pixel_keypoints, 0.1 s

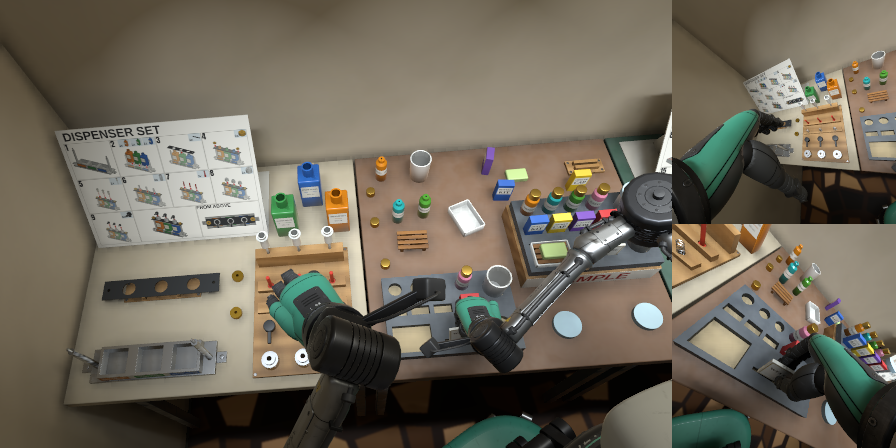R 260 216 992, 16 56 81, -5 -82 57, 1, tips 15 39 124, 24 54 126, 6 55 125, -10 42 56, -22 42 51. L -17 129 655, 5 50 87, 53 72 -45, 96, tips 15 12 123, 21 -106 124, 4 -106 125, -13 -107 122, -28 -104 102. Base. Camera 1056, -6 -50 -87

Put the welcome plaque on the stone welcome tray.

R631624507628666508627656504t500510496i499494497m500495497r500501499l500500500 L479590500 B500500500
